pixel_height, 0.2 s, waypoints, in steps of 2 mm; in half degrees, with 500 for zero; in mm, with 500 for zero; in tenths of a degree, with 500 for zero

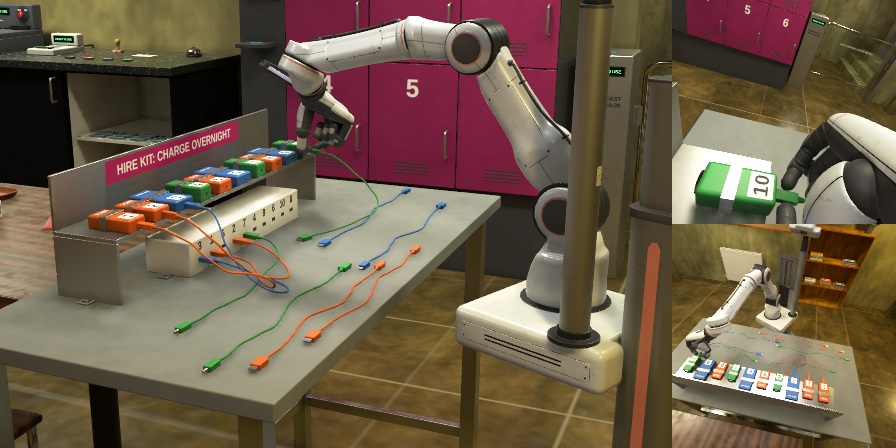R -61 454 2177, -21 96 19, 63 -2 78, 6, tips 19 48 153, 25 86 157, 9 64 89, -14 62 80, -31 60 72. Base. Camera 1401, 0 28 96, 100 0 0

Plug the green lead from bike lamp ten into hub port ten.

R313147482499499498506t505494501i500503499m500497510r500498504l500498504 B500500500
